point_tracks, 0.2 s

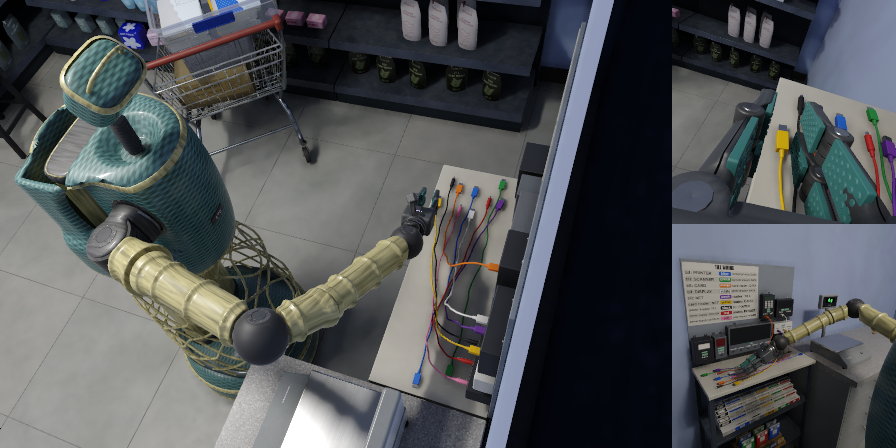R 264 -71 1699, 37 -51 77, 93 21 -31, 25. Base. Camera 1503, -15 -54 -83
0: (416.7, 219.4, 1.606)
1: (420.2, 196.4, 1.706)
2: (435.8, 199.6, 1.692)
base: (0.000, 0.000, 0.000)

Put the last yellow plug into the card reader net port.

0: (423.6, 224.1, 1.629)
1: (424.6, 197.5, 1.723)
2: (440.2, 199.8, 1.710)
